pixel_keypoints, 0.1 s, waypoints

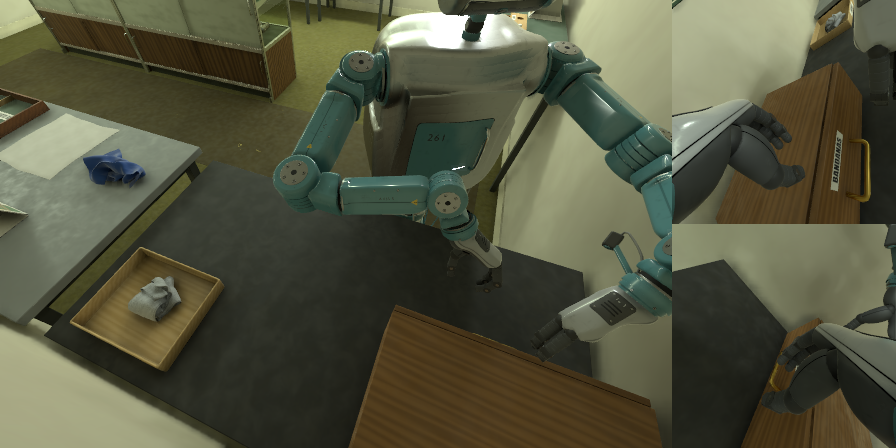R 282 115 648, -7 72 69, 89 36 -28, 45, tips 15 17 125, 21 76 126, 4 77 125. L 368 199 510, -5 70 71, 92 -25 31, 38, tips 15 -21 124, 21 -73 126, 4 -74 125. Base. Camera 781, 0 -60 -80

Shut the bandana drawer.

done
